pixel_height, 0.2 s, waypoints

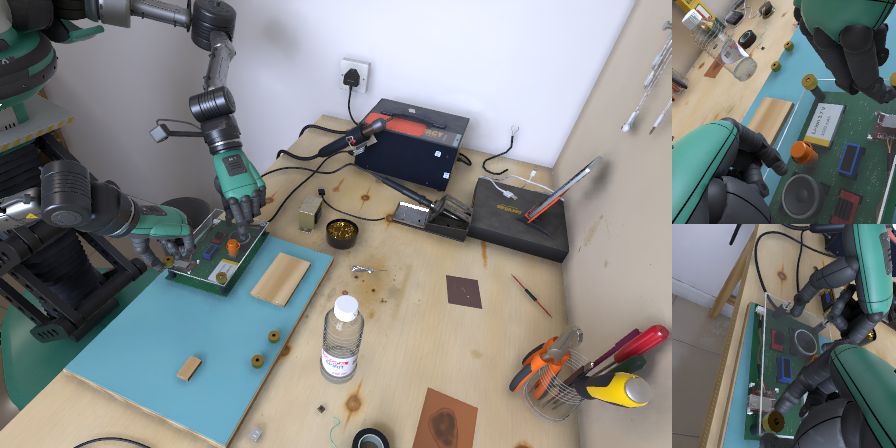R -249 494 475, 0 100 -1, 63 0 77, 10, tips 16 28 125, 16 63 126, 6 45 75, -10 41 66, -22 40 59. L -155 497 580, 0 100 -1, -54 1 84, 32, tips 15 -14 124, 15 -79 126, 6 -43 74, -10 -40 66, -22 -39 60. Base. Camera 558, 5 64 77, 100 -7 0

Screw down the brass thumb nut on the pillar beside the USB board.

R168258064500500500501t491500500i508500500m500500500r500500500l500500500 L236225053501500500501t500500500i500500500m500500500r500500500l500500500
